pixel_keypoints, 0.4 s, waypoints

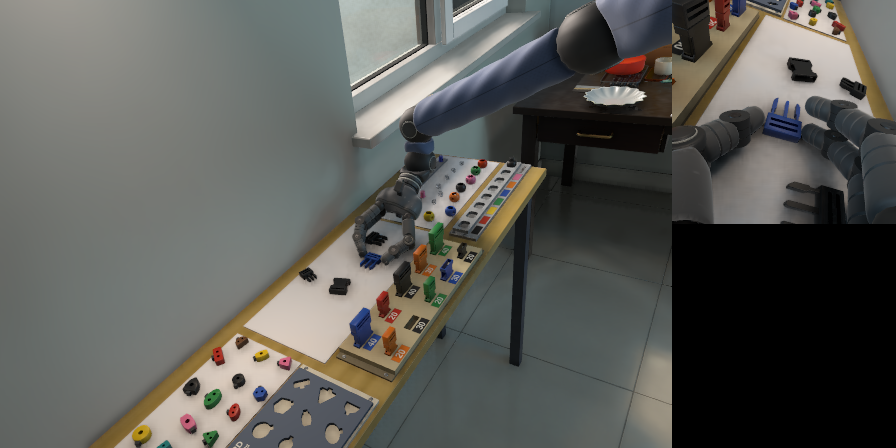R 91 63 1142, -45 83 -33, -87 -33 37, 38, tips 0 -31 176, 15 30 178, -15 29 178. Base. Camera 691, -16 -84 -53

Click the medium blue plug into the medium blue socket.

R559477501545544504531536498t500505500i500494500m500495499 B500500500
